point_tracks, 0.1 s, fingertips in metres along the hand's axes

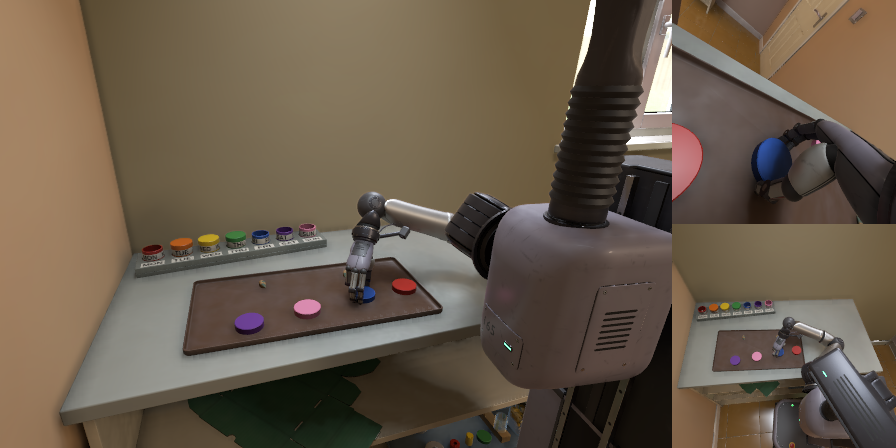R 60 156 857, 0 94 35, -38 32 -87, 54, tips 13 5 104, 20 72 105, 5 71 105, -8 34 56. Base. Camera 461, 0 -94 -35
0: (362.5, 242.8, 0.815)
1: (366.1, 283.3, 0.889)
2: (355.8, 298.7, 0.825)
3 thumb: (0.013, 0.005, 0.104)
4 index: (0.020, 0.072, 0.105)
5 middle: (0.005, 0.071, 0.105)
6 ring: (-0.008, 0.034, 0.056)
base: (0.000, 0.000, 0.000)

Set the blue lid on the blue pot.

0: (362.5, 242.8, 0.815)
1: (365.0, 284.9, 0.882)
2: (357.0, 297.0, 0.832)
3 thumb: (0.013, 0.016, 0.104)
4 index: (0.020, 0.068, 0.105)
5 middle: (0.005, 0.067, 0.104)
6 ring: (-0.008, 0.034, 0.053)
